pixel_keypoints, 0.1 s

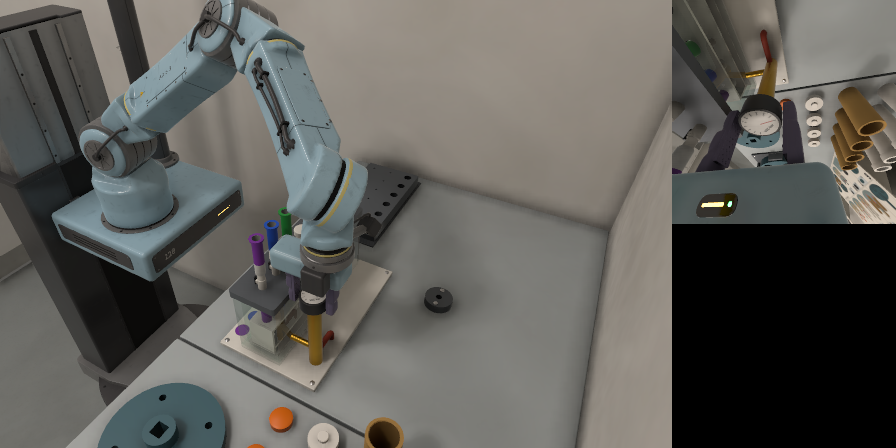R -11 112 654, 0 79 62, 89 28 -36, 48. Camera 1464, 0 -79 -62

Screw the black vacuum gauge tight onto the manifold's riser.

R492512515469609495517610532
